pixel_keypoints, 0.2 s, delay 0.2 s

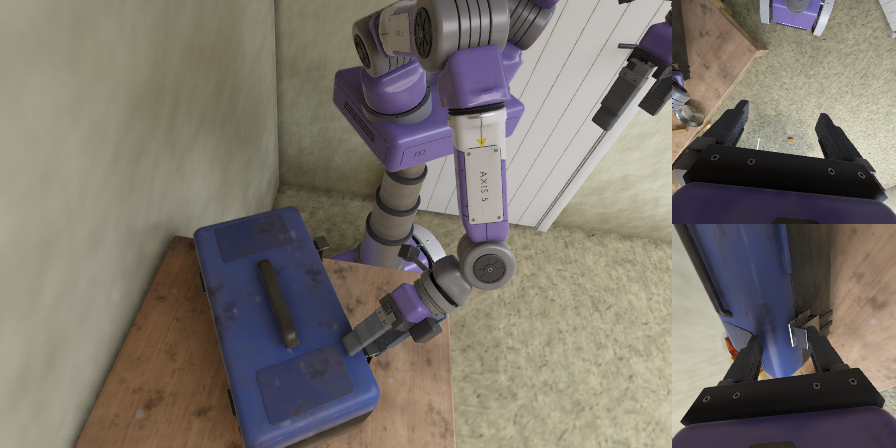R 46 186 650, -71 63 33, 59 27 76, 63. L 424 -163 608, -9 63 77, 89 -30 35, 94. Camera 775, 8 -63 -77

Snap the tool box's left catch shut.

R587615507510678504544682518 L849209498815320498763345498
